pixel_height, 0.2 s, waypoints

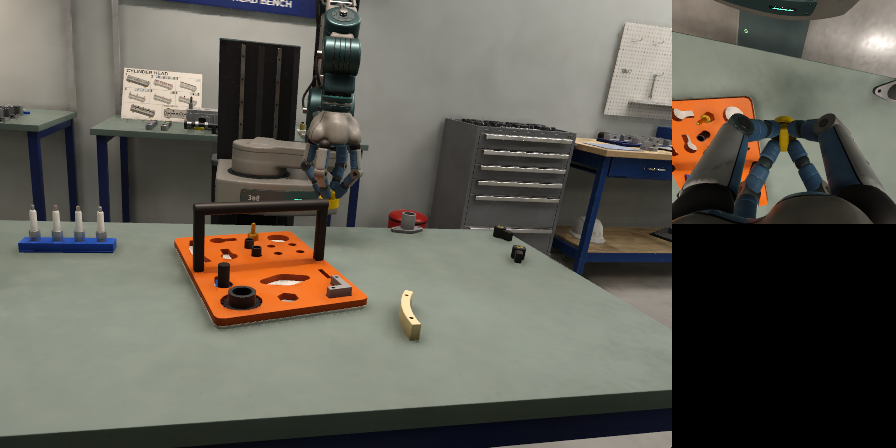R 8 232 1013, 0 100 0, 93 0 -37, 18, tips 0 -19 157, 19 0 157, 0 18 157, -19 0 157. Base. Camera 347, 3 29 96, 100 -9 0

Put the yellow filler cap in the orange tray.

R284191112500497500486t500514493i478500489m500479489r520500489 B500500500
